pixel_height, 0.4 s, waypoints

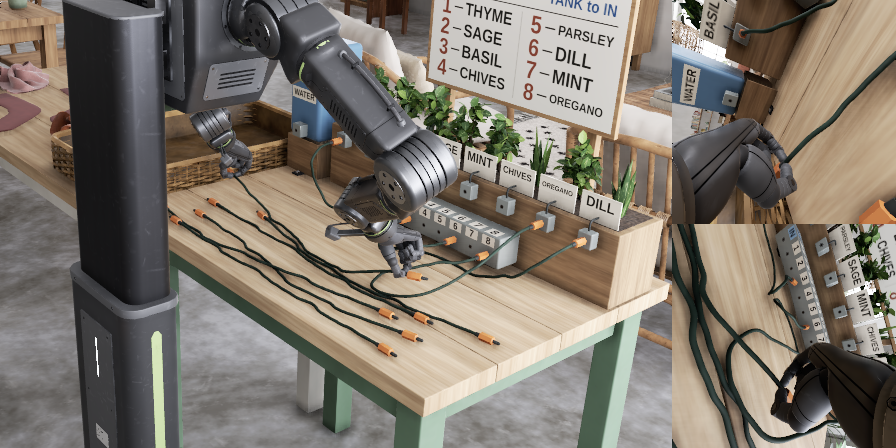R 162 784 1594, 36 91 -18, 46 0 89, 0, tips 15 31 91, 16 47 92, 6 36 55, -8 34 50, -18 33 45. L -208 785 2076, -26 91 31, -77 0 -64, 0, tips 15 -31 90, 16 -46 91, 6 -38 52, -9 -36 46, -18 -35 42. Base. Camera 826, 2 39 92, 100 -4 0

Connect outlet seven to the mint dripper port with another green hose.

R404272046500500500501t502512493i502489493m500501498r500501498l500500498 L231176041500500500501t501489494i502510495m500500500r500500500l501501501 B500500500
